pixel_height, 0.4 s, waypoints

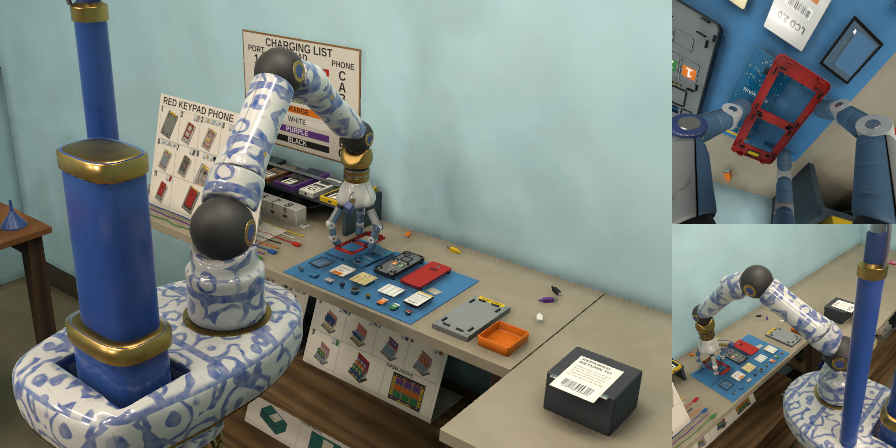R 47 796 1771, 0 100 1, -75 0 66, 73, tips 0 -46 147, 37 22 146, -38 22 146. Base. Camera 838, 0 39 92, 100 0 0

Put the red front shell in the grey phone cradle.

R393258043499500500485t500506499i498497500m502496500 B500500500
